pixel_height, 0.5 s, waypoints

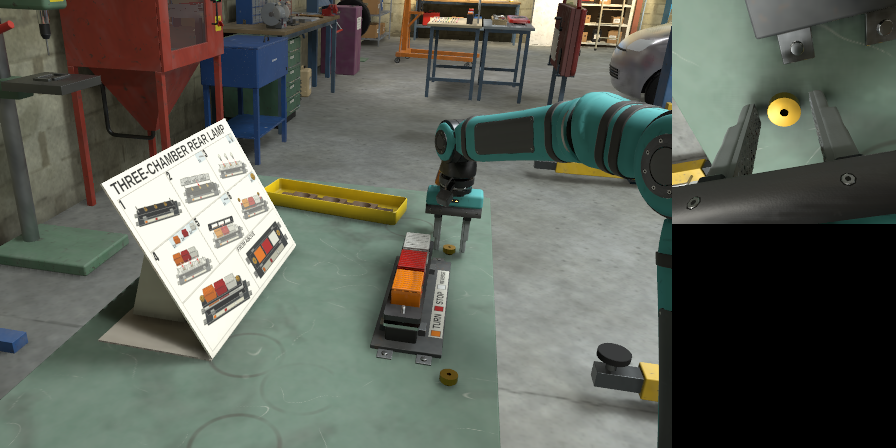R 253 525 1146, 0 100 0, -98 0 21, 42. Camera 546, 1 39 92, 100 -3 0

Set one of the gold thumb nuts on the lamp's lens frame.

R448246014500501500460
